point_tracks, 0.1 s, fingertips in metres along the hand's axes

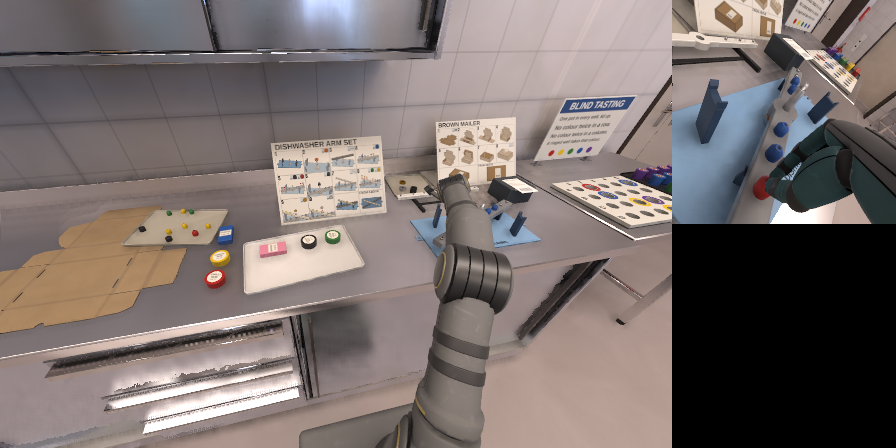R 372 9 779, -6 68 73, 93 -23 29, 0, tips 13 34 103, 14 44 104, 6 36 57. Base. Camera 565, 0 -80 -61
0: (468.8, 197.3, 0.692)
1: (449.1, 226.6, 0.776)
2: (454.0, 225.1, 0.782)
3 thumb: (0.013, 0.034, 0.103)
4 index: (0.014, 0.044, 0.104)
5 middle: (0.006, 0.036, 0.057)
base: (0.000, 0.000, 0.000)

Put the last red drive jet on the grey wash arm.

0: (459.7, 194.8, 0.680)
1: (440.6, 224.9, 0.764)
2: (445.8, 223.4, 0.770)
3 thumb: (0.013, 0.032, 0.103)
4 index: (0.014, 0.045, 0.104)
5 middle: (0.006, 0.036, 0.058)
